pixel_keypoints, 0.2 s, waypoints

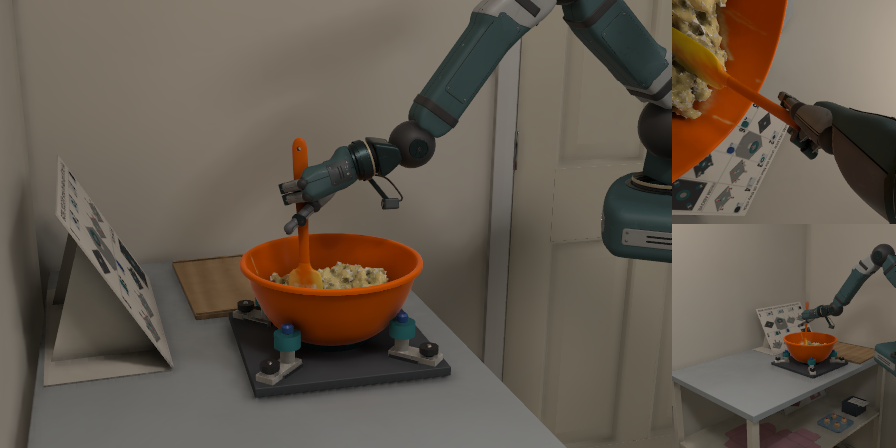R -99 -43 1420, -85 21 48, -43 23 -87, 0, tips 64 96 80, 23 46 56, 5 45 54. Base. Camera 606, 0 -96 -28

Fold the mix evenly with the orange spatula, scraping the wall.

R509421528452444531446447532t499499500i500501499m500501499
